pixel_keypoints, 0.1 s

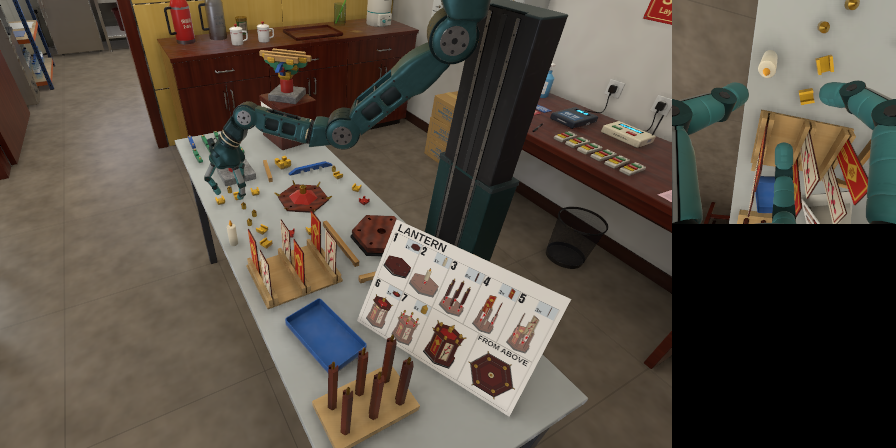R -315 -107 1225, -2 78 63, 98 -11 17, 68, tips 0 -42 153, 37 21 153, -37 21 152. Base. Camera 896, 2 -78 -62

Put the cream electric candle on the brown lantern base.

R392393501381447500413443501t500500500i501500500m500500501 B523500514
